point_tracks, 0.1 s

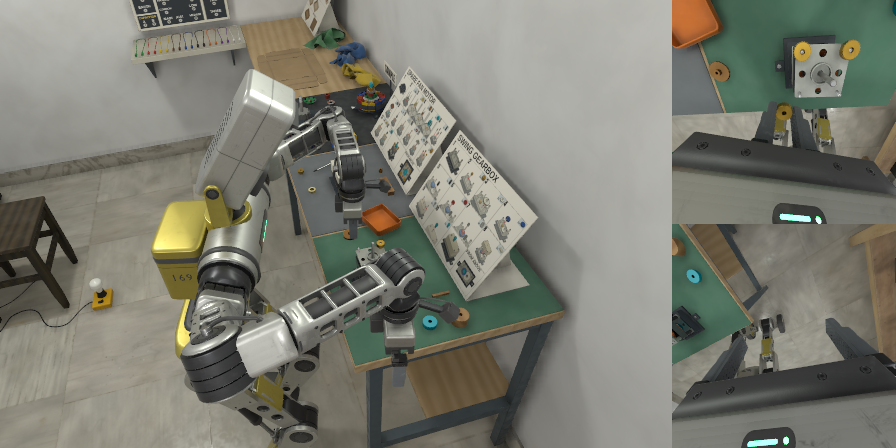R 107 229 878, 5 74 67, 0 67 -74, 110. L 47 17 1302, 5 74 67, -2 67 -74, 21. Base. Camera 1055, -5 -74 -67
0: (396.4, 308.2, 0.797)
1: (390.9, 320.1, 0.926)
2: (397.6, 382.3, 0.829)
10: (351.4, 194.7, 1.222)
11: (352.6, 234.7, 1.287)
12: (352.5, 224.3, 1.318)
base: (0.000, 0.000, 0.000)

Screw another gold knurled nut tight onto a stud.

0: (396.4, 308.1, 0.797)
1: (390.9, 320.0, 0.926)
2: (397.6, 382.2, 0.829)
10: (354.4, 193.5, 1.201)
11: (356.4, 231.4, 1.274)
12: (354.4, 226.5, 1.289)
